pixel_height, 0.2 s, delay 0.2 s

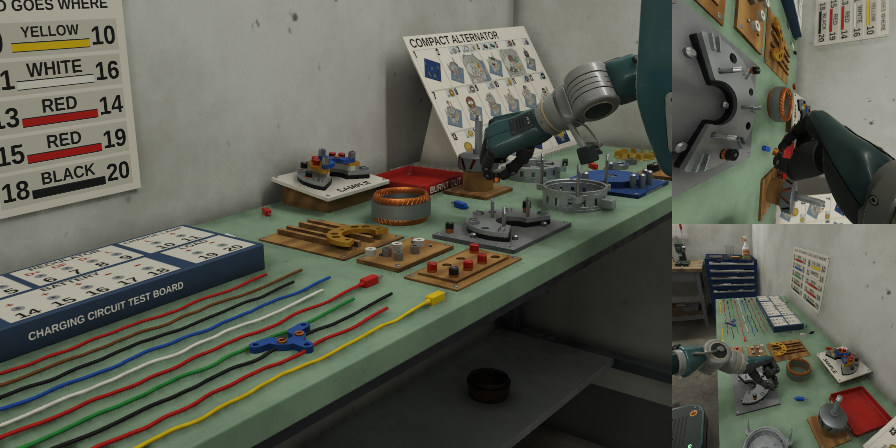R 270 295 1364, -8 73 68, -100 -4 -7, 1, tips 15 36 124, 16 60 126, 6 44 68, -10 41 61, -21 40 55. Base. Camera 368, -1 27 96, 100 4 0

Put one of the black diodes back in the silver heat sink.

R494194034512494496499t501504499i500496499m500500500r500500500l500500500 B500500500
